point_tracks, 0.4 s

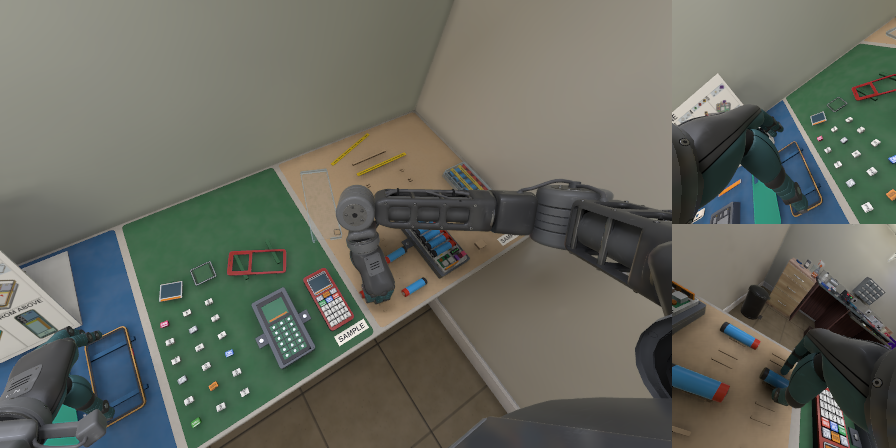R 87 149 684, -5 53 85, 42 78 -46, 14, tips 15 27 125, 15 67 125, 7 44 74, -10 40 66. L -354 222 444, -7 49 87, 51 77 -39, 96, tips 15 12 123, 21 -106 124, 4 -106 125, -13 -107 122. Base. Camera 1499, 7 -49 -87
0: (382.3, 266.6, 0.583)
1: (369.3, 281.6, 0.692)
2: (376.4, 294.5, 0.676)
3: (0.015, 0.027, 0.125)
4: (0.015, 0.067, 0.125)
5: (0.007, 0.044, 0.074)
6: (-0.010, 0.040, 0.066)
10: (31.8, 366.5, 0.340)
11: (105.2, 411.9, 0.421)
12: (89.5, 336.6, 0.467)
13: (0.015, 0.012, 0.123)
14: (0.021, -0.106, 0.124)
15: (0.004, -0.106, 0.125)
16: (-0.013, -0.107, 0.122)
base: (0.000, 0.000, 0.000)

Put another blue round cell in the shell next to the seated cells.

0: (382.3, 266.6, 0.583)
1: (370.3, 283.6, 0.690)
2: (375.2, 292.5, 0.679)
3: (0.015, 0.034, 0.125)
4: (0.015, 0.060, 0.125)
5: (0.007, 0.044, 0.073)
6: (-0.010, 0.040, 0.065)
10: (31.6, 366.5, 0.340)
11: (105.1, 411.9, 0.421)
12: (89.4, 336.6, 0.467)
